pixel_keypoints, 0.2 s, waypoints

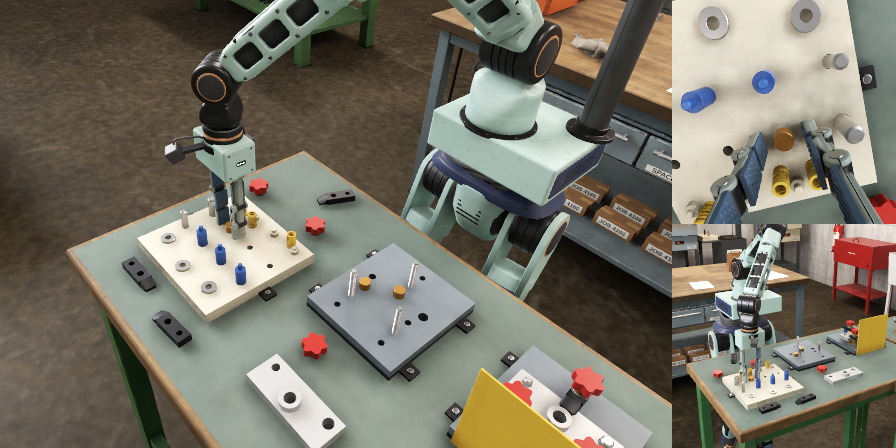R -194 -7 975, -7 76 65, -67 -52 53, 40. Base. Camera 1543, 7 -76 -65

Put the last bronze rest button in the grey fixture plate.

R390413499403506500385481499 B500500500
